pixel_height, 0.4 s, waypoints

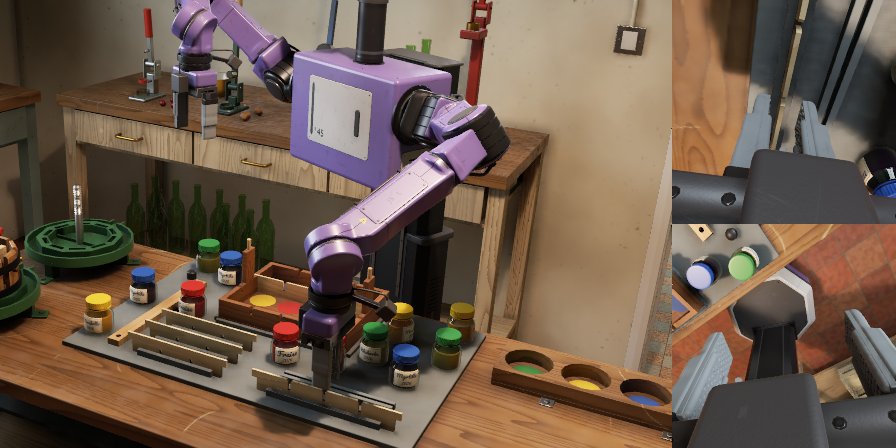R -266 484 1751, 0 100 0, -66 0 75, 94. L 25 716 1182, 0 100 0, 42 0 91, 23. Base. Camera 789, 2 36 93, 100 -6 0

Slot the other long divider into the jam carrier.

R194126305 L324392041500500500500 B500500500
